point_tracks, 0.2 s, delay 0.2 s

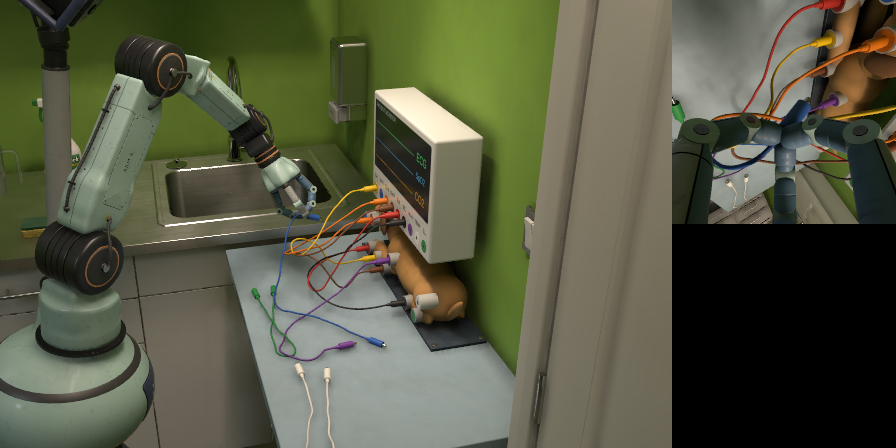R -68 -20 1743, 54 82 18, 77 -39 -51, 1, tips 0 -10 133, 5 2 131, -8 6 134. Camera 887, -1 -90 -43
0: (277.2, 171.8, 1.721)
1: (302.5, 216.2, 1.749)
2: (309.1, 212.7, 1.738)
3: (0.000, -0.010, 0.133)
4: (0.005, 0.002, 0.131)
5: (-0.008, 0.006, 0.134)

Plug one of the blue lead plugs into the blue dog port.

0: (285.0, 154.2, 1.769)
1: (319.8, 189.8, 1.798)
2: (324.3, 185.9, 1.784)
3: (0.000, 0.001, 0.125)
4: (-0.006, -0.004, 0.122)
5: (0.007, -0.004, 0.121)
